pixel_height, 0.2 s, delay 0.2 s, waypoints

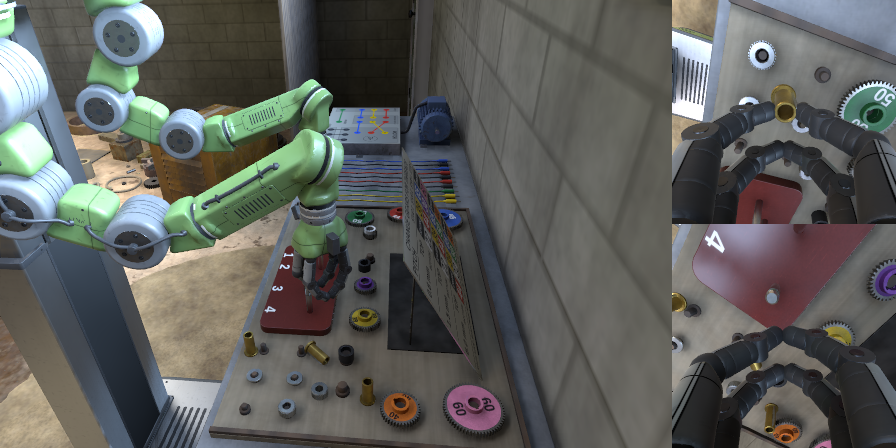R -42 540 653, 1 100 -1, 84 0 54, 0, tips 18 -7 146, 18 6 146, -18 6 147, -18 -6 147. L -66 568 1042, 0 100 0, 98 0 18, 12, tips 18 15 146, 18 -13 146, -18 -5 145, -18 5 145. Base. Camera 656, -2 53 85, 100 4 0

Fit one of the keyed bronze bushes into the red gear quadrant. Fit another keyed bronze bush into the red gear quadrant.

R324300103486493491520t500486501i500514501m500516500r500485500 L317198097500474500488t500485493i500522490m500519489r500481489 B500500500
